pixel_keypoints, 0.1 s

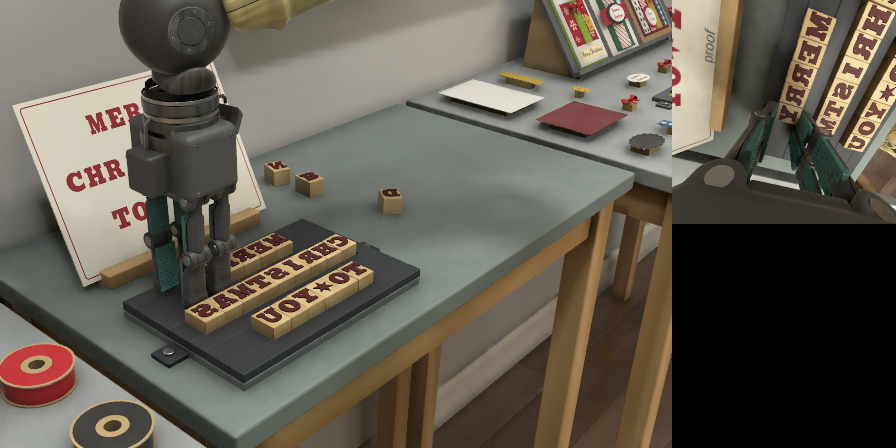R -132 43 789, -2 89 45, 75 31 -58, 27. Camera 1195, 2 -89 -45

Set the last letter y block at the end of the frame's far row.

R348387500337553504377585496
